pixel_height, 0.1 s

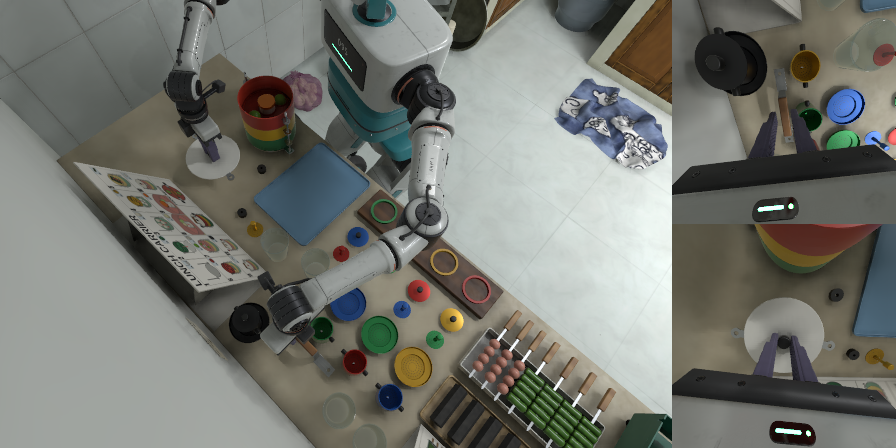R -310 975 649, 0 100 0, 64 0 -77, 23. L -52 947 153, 0 100 0, 69 0 72, 26. Base. Camera 1045, 3 91 41, 100 -4 0

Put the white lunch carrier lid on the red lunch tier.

R208139122500499500477 L296332097 B500500500
